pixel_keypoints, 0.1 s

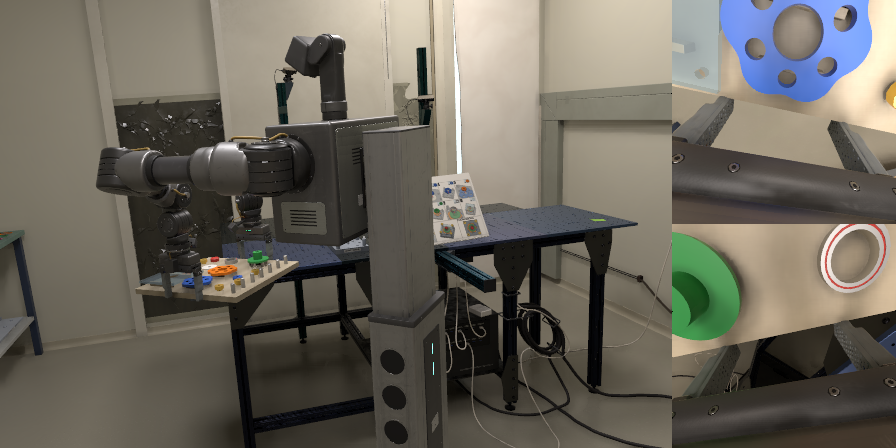R -274 121 1856, 9 97 22, -90 -2 43, 101. L -432 201 1532, 6 98 18, 90 3 -43, 102. Base. Camera 574, -7 -98 -20

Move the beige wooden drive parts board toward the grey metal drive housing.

R413498492433552488401549490 L346537506370600511337594510 B504500493
